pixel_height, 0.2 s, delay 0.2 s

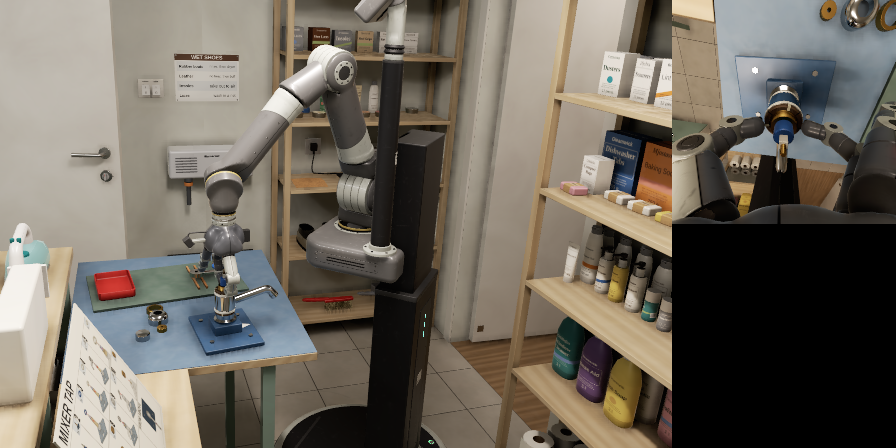R -251 703 1488, 0 100 0, -41 1 91, 45, tips 0 -36 158, 30 122 159, 0 32 160, -30 122 159. Base. Camera 834, 2 33 94, 100 -5 0

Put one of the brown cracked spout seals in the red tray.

R224287129500500500482t500504500i500502498m500498501r500503497 B500500500
